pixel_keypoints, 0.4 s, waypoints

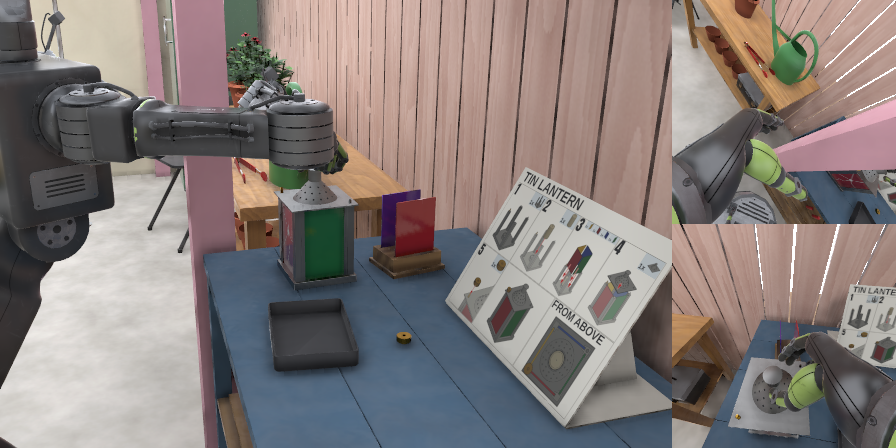R -40 -116 1441, -6 58 81, 99 -5 11, 45, tips 15 18 124, 24 77 126, 6 79 125, -10 40 66, -21 39 59. L -513 -286 1647, 79 57 -22, -25 -4 -97, 96, tips 15 12 123, 21 -106 124, 4 -106 125, -13 -107 122, -28 -104 102. Base. Camera 1427, 0 -94 -34

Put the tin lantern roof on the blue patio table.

R482362513464423512493421511t500499500i500499500m500497500r500500500l500499500 L240272500263305500290321500 B500500500
